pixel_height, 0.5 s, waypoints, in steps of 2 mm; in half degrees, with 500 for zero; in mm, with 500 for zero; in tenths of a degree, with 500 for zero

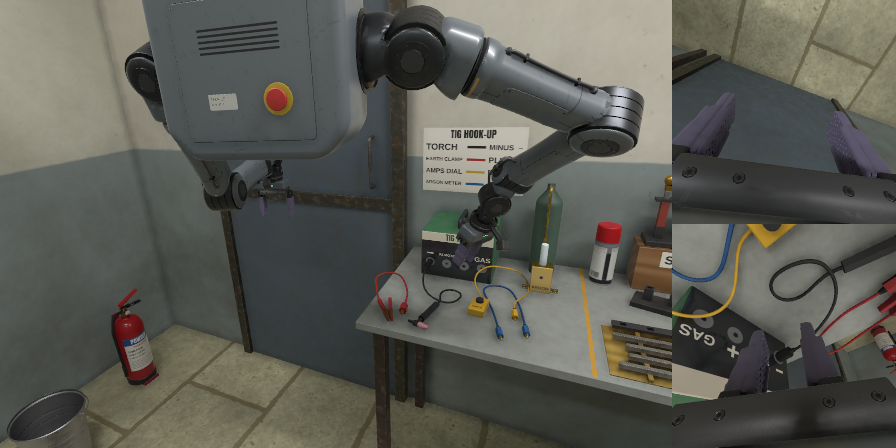R 331 495 1016, -22 91 34, -84 0 -54, 34. L -239 436 1352, 0 100 0, -96 0 29, 94. Base. Camera 1379, -2 34 94, 100 6 0

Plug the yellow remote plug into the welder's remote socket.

R491265441501402501497 L277212472
